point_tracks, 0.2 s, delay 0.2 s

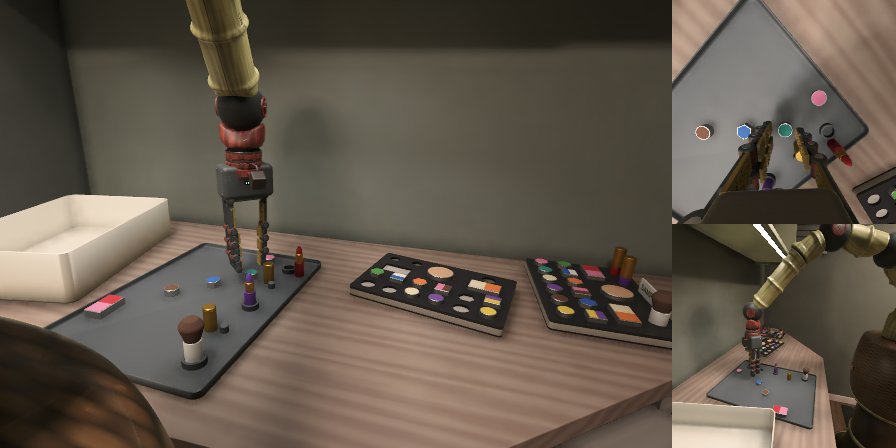R -168 63 766, -2 95 31, 86 -14 49, 37. Base. Camera 350, 2 -95 -31
0: (244.8, 195.0, 0.729)
1: (233.3, 258.1, 0.753)
2: (261.9, 252.8, 0.780)
base: (0.000, 0.000, 0.000)

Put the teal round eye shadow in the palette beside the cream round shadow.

0: (246.1, 195.0, 0.730)
1: (234.5, 258.1, 0.753)
2: (263.0, 252.8, 0.781)
